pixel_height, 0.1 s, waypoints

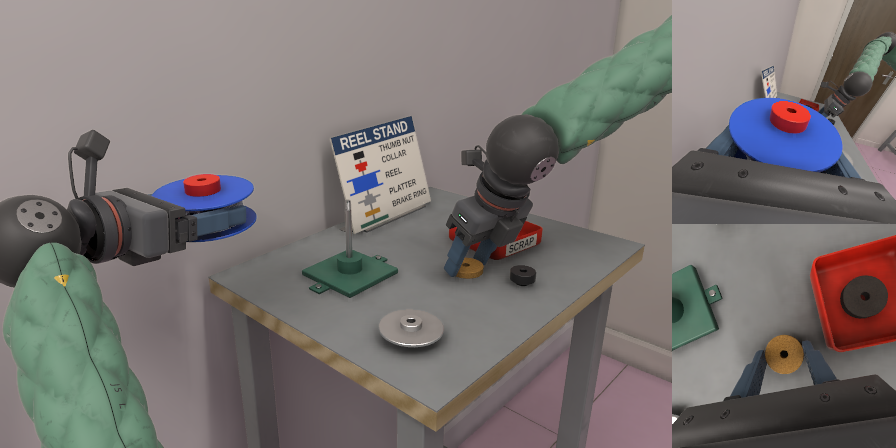R 184 401 791, -22 92 34, 84 0 54, 51. L -161 248 656, 64 14 75, 76 0 -65, 87. Camera 418, -1 39 92, 100 4 0

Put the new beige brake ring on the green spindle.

R466255026500499500496 L209205170500501500494
